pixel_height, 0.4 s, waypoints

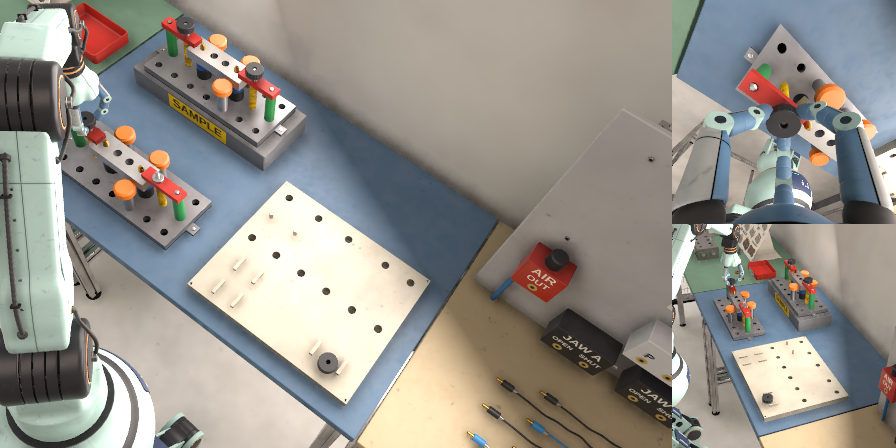R -370 1023 796, 0 100 0, 92 0 -40, 32, tips 0 -23 146, 21 12 146, -21 12 146. Base. Camera 1149, 14 86 50, 99 -16 0

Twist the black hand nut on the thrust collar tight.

R084118127500581499485t500521490i475487486m525485485 B500500500
